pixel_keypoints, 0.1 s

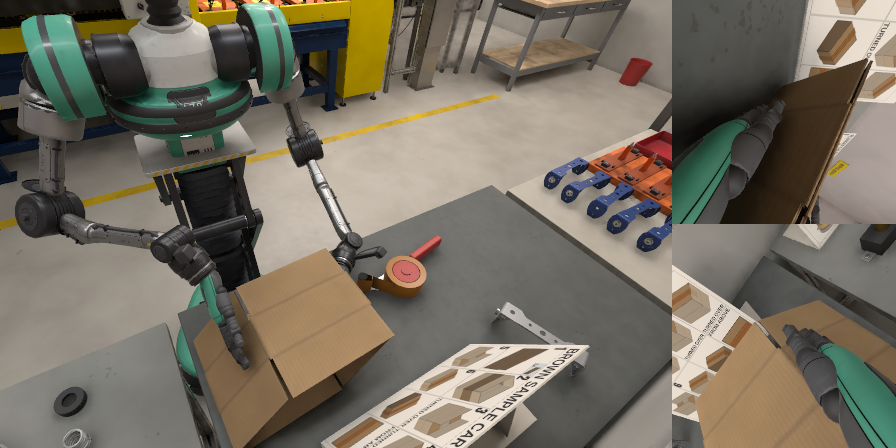R -142 177 707, 91 21 35, -15 97 -19, 29, tips 55 104 75, 27 143 97, 4 153 102, -16 147 96, -37 124 85. L -32 179 800, -48 9 -88, -11 -99 -4, 30, tips 56 -104 74, 27 -144 97, 4 -154 101, -18 -145 97, -40 -123 85. Base. Camera 796, 7 -71 -70

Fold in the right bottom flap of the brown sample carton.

R357621479423613478418650479t500500500i500500500m500500500r498499501l497497503 L505593480474608486478635489t500500500i500500500m500501501r499501501l500501501 B500500500
